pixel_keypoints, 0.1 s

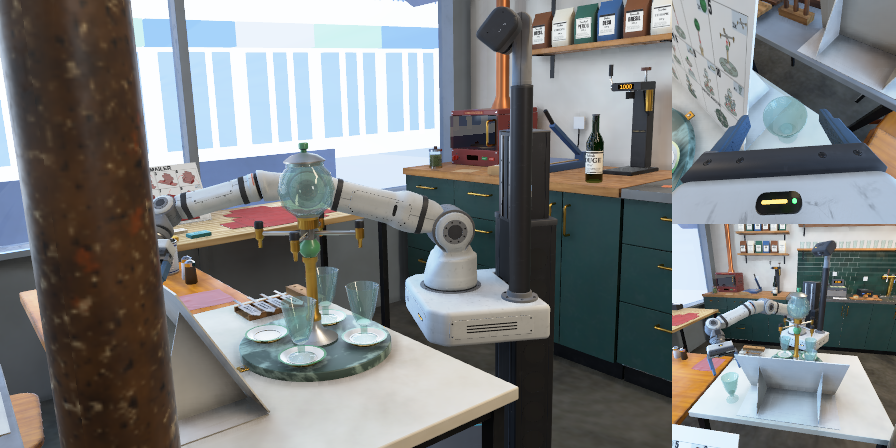R -474 144 1431, -14 79 -60, -97 0 22, 100. Base. Camera 557, -5 -98 -20

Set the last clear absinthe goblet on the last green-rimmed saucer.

R316539495 B500500500
